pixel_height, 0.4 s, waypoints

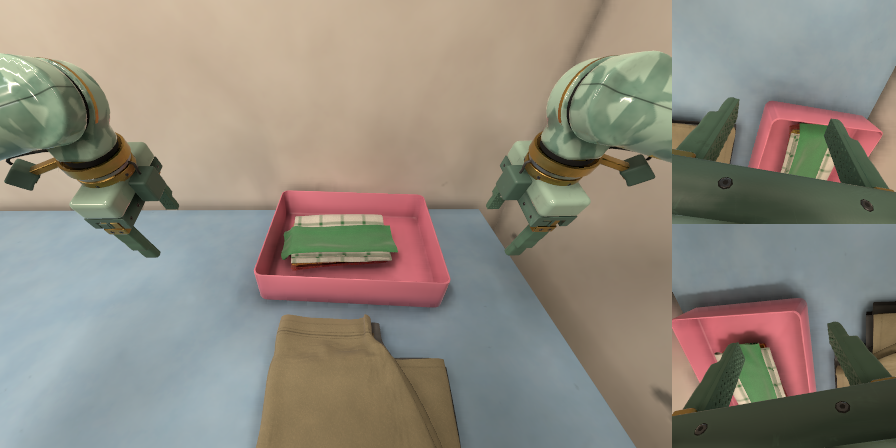R 267 284 337, 2 97 25, 1 25 -97, 78. L -277 285 335, 0 97 26, -1 -26 97, 81. Base. Head 0 40. Camera 555, 0 64 77, 100 0 0

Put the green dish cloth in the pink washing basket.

done
